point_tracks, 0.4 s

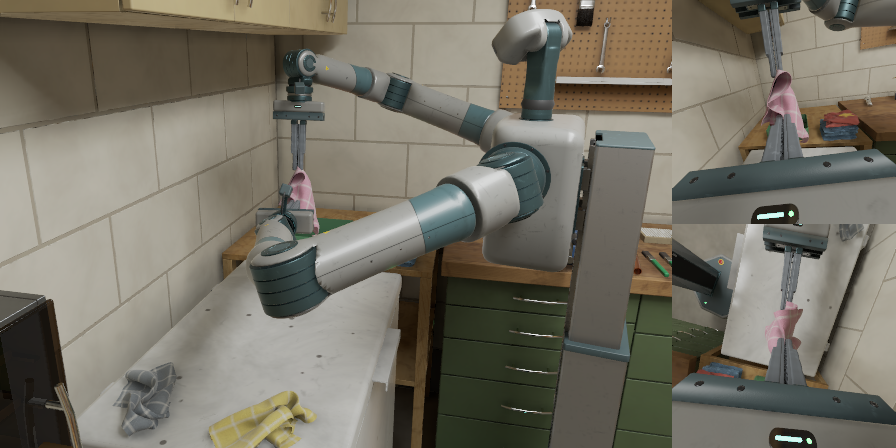R -100 -153 1458, -4 98 19, -100 -5 8, 2. L -105 -46 1410, 8 -27 96, 100 3 -8, 2. Base. Camera 665, 1 -95 -30
0: (298.0, 118.3, 1.436)
1: (301.1, 164.9, 1.457)
2: (292.8, 164.5, 1.459)
10: (285.8, 217.2, 1.295)
11: (298.0, 204.9, 1.410)
12: (289.5, 204.6, 1.411)
base: (0.000, 0.000, 0.000)

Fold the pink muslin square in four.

0: (301.9, 118.9, 1.458)
1: (308.1, 165.2, 1.467)
2: (290.9, 164.2, 1.472)
10: (275.8, 206.2, 1.282)
11: (297.1, 198.5, 1.393)
12: (287.5, 197.8, 1.399)
